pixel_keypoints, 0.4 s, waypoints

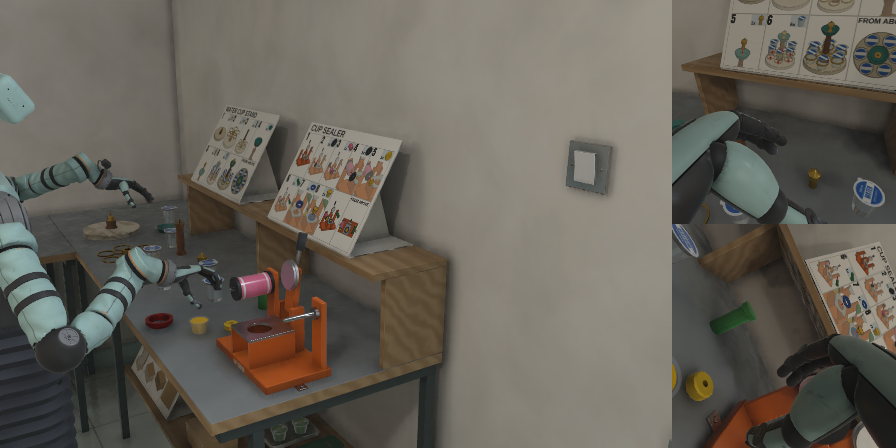R -318 176 1623, 52 78 35, 56 -62 55, 52, tips 13 7 105, 18 72 105, 3 72 105. L -596 -69 2016, 67 74 -2, -30 26 -92, 76, tips 13 5 104, 18 -83 106, 3 -84 105. Base. Camera 731, 0 -96 -27

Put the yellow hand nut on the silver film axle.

R377546537376619534399605530t500499500i500499500m500499500 L280422500296471498316459502m500500500 B500500500
